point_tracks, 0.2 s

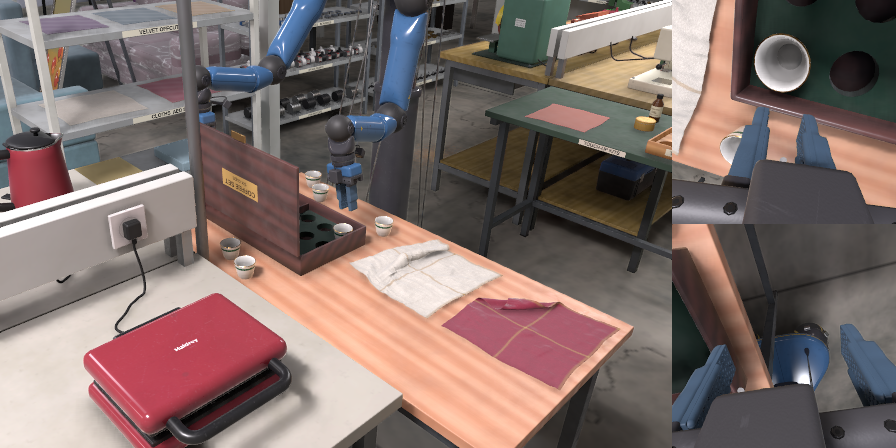R -421 -242 2010, -3 88 48, -66 -38 65, 94. L 35 -54 1816, 11 93 34, -70 -17 70, 27. Base. Camera 927, 3 -88 -48
0: (199.6, 110.1, 1.952)
1: (211.8, 152.1, 1.973)
2: (192.9, 141.3, 2.046)
10: (342.6, 163.6, 1.775)
11: (341.3, 202.8, 1.833)
12: (353.0, 205.3, 1.800)
base: (0.000, 0.000, 0.000)

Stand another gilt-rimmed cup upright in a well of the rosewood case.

0: (199.8, 110.0, 1.952)
1: (212.0, 152.0, 1.973)
2: (193.0, 141.2, 2.046)
10: (357.1, 159.2, 1.797)
11: (355.6, 198.1, 1.855)
12: (367.3, 200.4, 1.822)
